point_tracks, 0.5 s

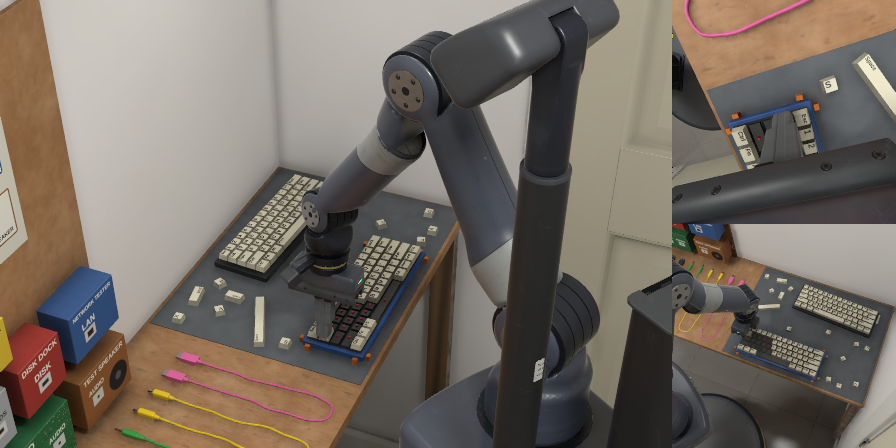R -19 169 1809, -4 87 49, -92 -23 33, 0. Base. Camera 1252, -2 -80 -59
0: (326.0, 264.3, 1.750)
1: (328.7, 329.1, 1.806)
2: (317.4, 325.8, 1.813)
base: (0.000, 0.000, 0.000)

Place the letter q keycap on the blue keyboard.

0: (337.0, 230.0, 1.777)
1: (345.5, 297.7, 1.827)
2: (320.4, 288.2, 1.848)
